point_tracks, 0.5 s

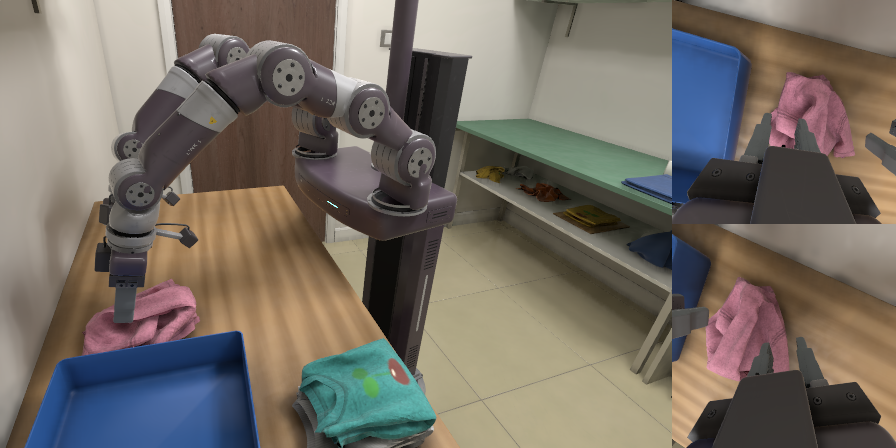R -423 76 801, -13 98 12, -84 -18 52, 35. L -357 140 679, -27 88 38, -37 -46 81, 35. Base. Camera 1326, 5 -89 -45
0: (127.0, 201.3, 0.787)
1: (130.8, 264.2, 0.787)
2: (115.0, 258.0, 0.815)
10: (129.4, 244.3, 0.634)
11: (124.5, 295.8, 0.701)
12: (122.7, 316.3, 0.657)
base: (0.000, 0.000, 0.000)

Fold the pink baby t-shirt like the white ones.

0: (128.5, 215.8, 0.787)
1: (134.5, 278.4, 0.788)
2: (116.1, 272.7, 0.812)
10: (126.2, 256.3, 0.643)
11: (123.0, 308.1, 0.708)
12: (120.7, 328.2, 0.663)
